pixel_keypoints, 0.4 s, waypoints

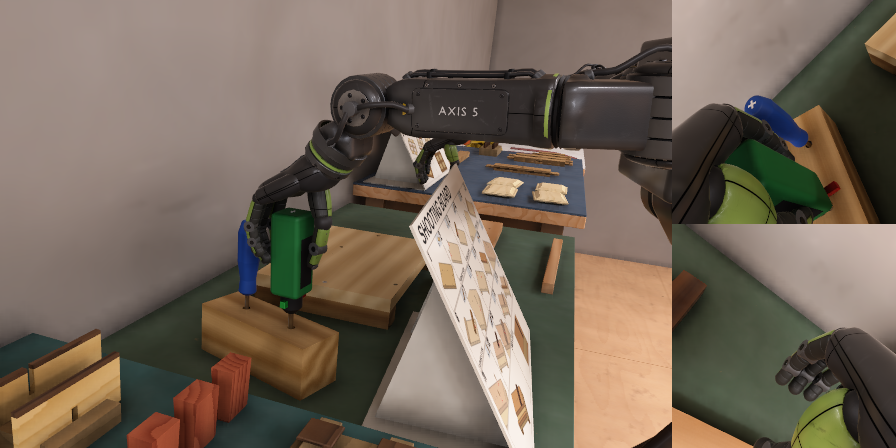R 242 -106 1460, -7 96 27, -91 -17 37, 47, tips 15 15 124, 21 78 125, 4 78 125, -12 78 122, -28 80 109. L -53 38 762, -4 96 27, 85 17 -50, 36, tips 17 -21 124, 20 -72 126, 4 -71 125, -13 -70 122, -28 -69 109. Base. Camera 408, 7 -96 -26

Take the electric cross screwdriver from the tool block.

R603359499613437498583430500t500500500i500500500m500500500r500500500l500500500 L465316478476466484450459475t504452477i500530489m501516494r501507498l500503500 B500500500
